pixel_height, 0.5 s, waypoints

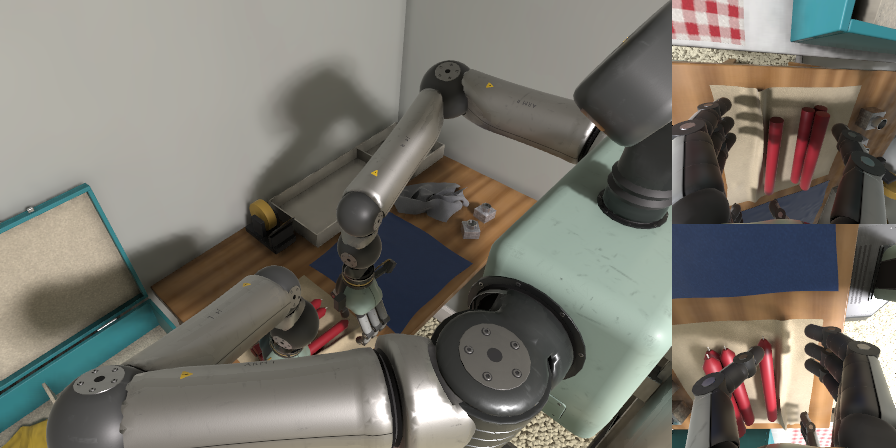R 21 842 586, -2 100 3, 70 4 -72, 47, tips 0 -33 144, 23 32 146, 0 32 146, -23 32 146. L -133 836 484, -23 94 24, -66 -34 68, 116, tips 0 67 146, 23 -67 147, 0 -66 147, -23 -66 147. Base. Camera 886, -2 69 72, 100 3 0

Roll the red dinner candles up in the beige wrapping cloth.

R357319043498500500501t500499500i500500500m500500500r500500500 L276368050498500498490t500496499i500506500m500506500r500506500 B500500500
